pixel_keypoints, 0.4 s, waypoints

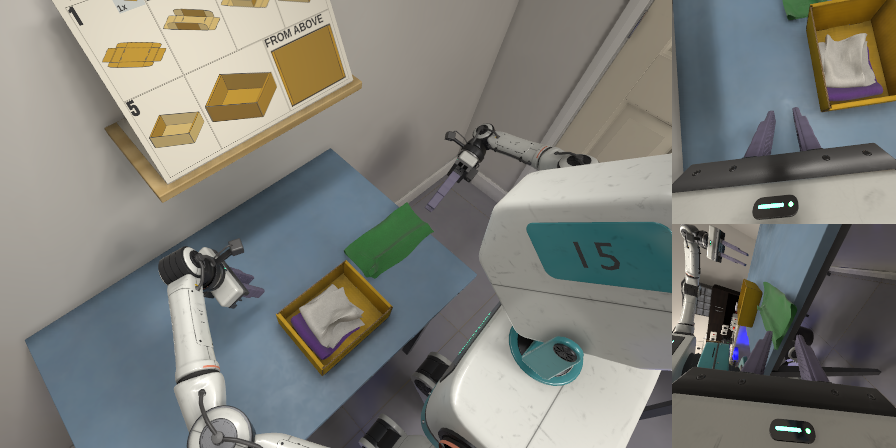R 278 -54 1171, -62 78 -5, 9 14 99, 43. L -197 147 957, 30 27 91, 65 64 -40, 33. Base. Camera 969, 2 -54 -84

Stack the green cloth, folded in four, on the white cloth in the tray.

R617431508591470502590481507 L377592494413614495400589495
